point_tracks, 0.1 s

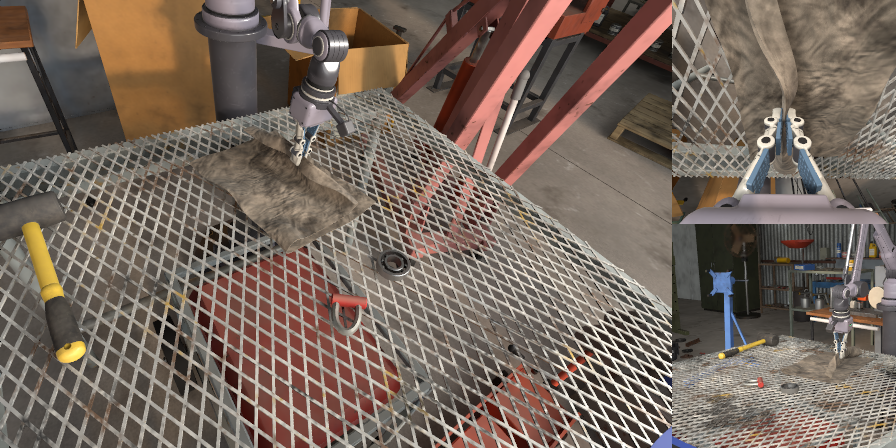R -77 -146 817, -29 65 70, -68 38 -63, 3. Camera 553, 13 -69 -72
0: (312.3, 105.4, 0.733)
1: (302.4, 152.8, 0.825)
2: (294.4, 155.8, 0.810)

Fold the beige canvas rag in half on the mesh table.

0: (312.3, 105.4, 0.733)
1: (302.7, 152.7, 0.825)
2: (294.2, 155.9, 0.810)
